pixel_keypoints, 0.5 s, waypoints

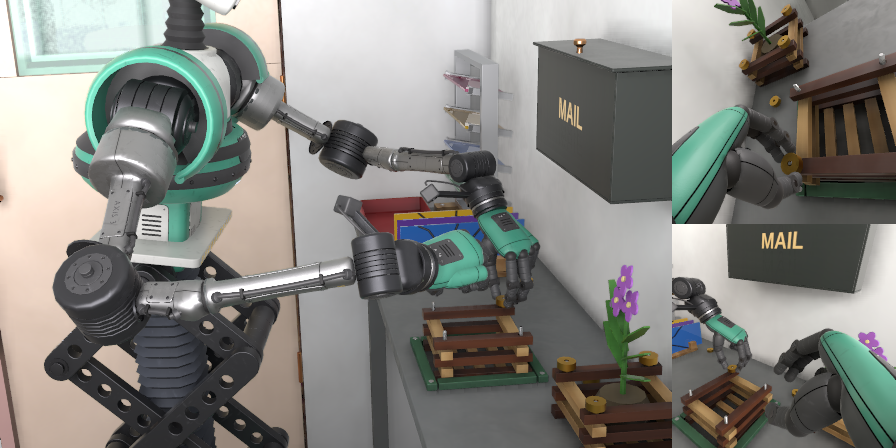R 156 73 1202, 15 47 87, 84 -52 13, 32, tips 15 23 125, 24 71 126, 6 70 125, -10 40 66, -22 39 59. L 276 116 1466, 5 96 29, -48 -23 85, 21, tips 17 -30 124, 24 -67 126, 6 -63 125, -10 -43 56, -22 -42 51. Base. Camera 641, -4 -96 -29

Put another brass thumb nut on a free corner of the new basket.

R610519500596596500631563500t500500500i500500500m500500500r500500499l500500500 L666500500656597503676611497t498506500i500498500m500494500r500502507l500502506 B500500500
